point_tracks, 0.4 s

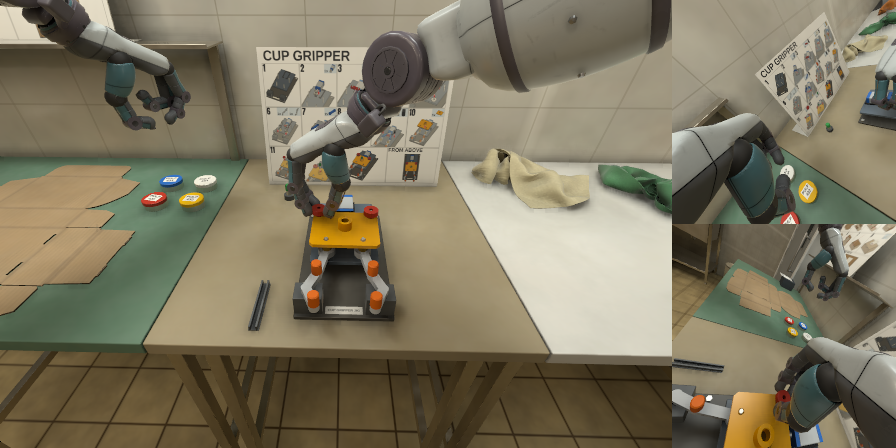R -29 -33 544, -1 81 59, -89 -28 37, 15, tips 22 40 153, 34 75 155, 8 76 154. L -321 -179 571, 0 80 60, -52 51 -69, 8, tips 24 -38 133, 26 -78 136, 8 -54 93. Base. Camera 391, 0 -80 -60
0: (316.6, 137.9, 0.473)
1: (327.5, 207.0, 0.538)
2: (310.0, 201.8, 0.551)
3: (0.022, 0.040, 0.153)
4: (0.034, 0.075, 0.155)
5: (0.008, 0.076, 0.154)
10: (134.8, 51.1, 0.500)
11: (152.8, 127.4, 0.562)
12: (166.4, 123.0, 0.581)
13: (0.024, -0.038, 0.133)
14: (0.026, -0.078, 0.136)
15: (0.008, -0.054, 0.093)
base: (0.000, 0.000, 0.000)

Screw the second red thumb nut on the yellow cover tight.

0: (316.5, 137.8, 0.473)
1: (323.1, 206.4, 0.539)
2: (315.0, 201.9, 0.550)
3: (0.023, 0.059, 0.147)
4: (0.032, 0.065, 0.152)
5: (0.008, 0.069, 0.151)
10: (134.6, 51.2, 0.500)
11: (152.7, 127.4, 0.562)
12: (166.2, 123.0, 0.581)
13: (0.024, -0.038, 0.134)
14: (0.026, -0.078, 0.135)
